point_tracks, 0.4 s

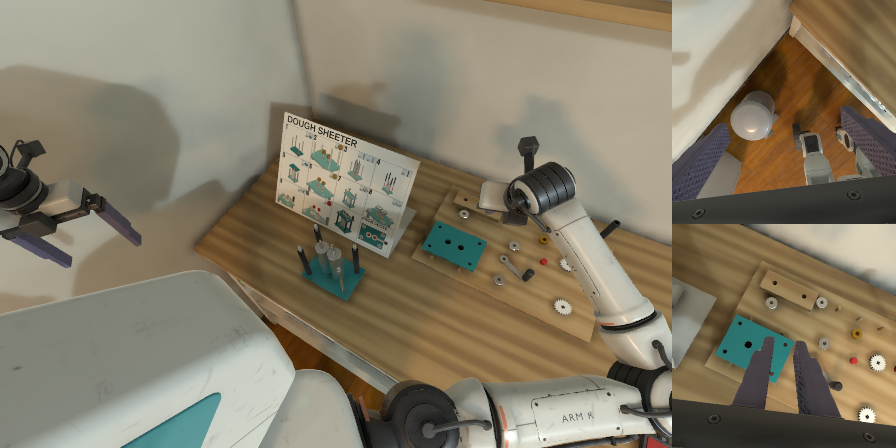R 357 -31 747, 21 8 98, 96 17 -22, 23. L -467 50 672, 10 54 84, 95 -30 8, 128. Base. Camera 890, -10 -54 -84
0: (513.7, 200.9, 0.630)
1: (486.6, 207.2, 0.751)
2: (507.5, 210.3, 0.742)
10: (51.0, 214.3, 0.571)
11: (136.7, 236.7, 0.678)
12: (61.6, 259.9, 0.666)
base: (0.000, 0.000, 0.000)

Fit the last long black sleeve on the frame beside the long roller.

0: (560.7, 200.5, 0.636)
1: (530.0, 205.2, 0.757)
2: (551.3, 209.8, 0.745)
10: (51.2, 214.3, 0.571)
11: (136.8, 236.7, 0.678)
12: (61.7, 259.9, 0.666)
